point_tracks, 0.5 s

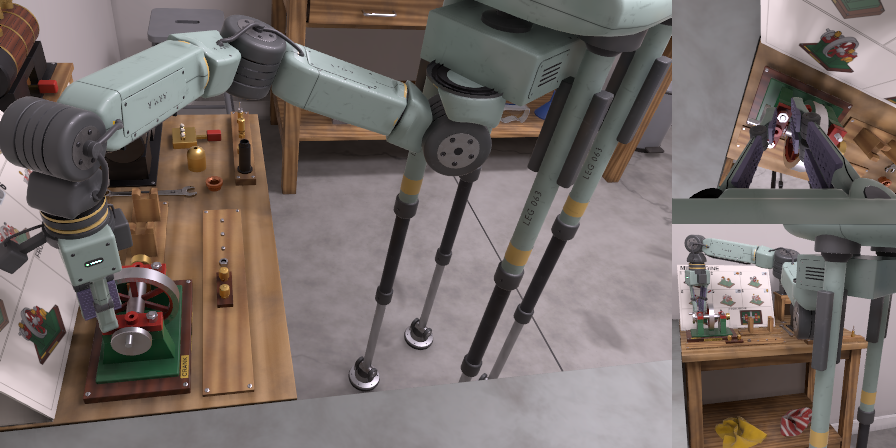R -284 106 678, -9 75 65, -54 -59 60, 18. Base. Camera 666, 9 -75 -65
0: (82.1, 237.2, 0.600)
1: (107.1, 320.2, 0.667)
2: (98.1, 299.2, 0.690)
base: (0.000, 0.000, 0.000)

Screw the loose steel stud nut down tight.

0: (82.3, 237.3, 0.600)
1: (106.0, 318.1, 0.669)
2: (99.6, 301.3, 0.687)
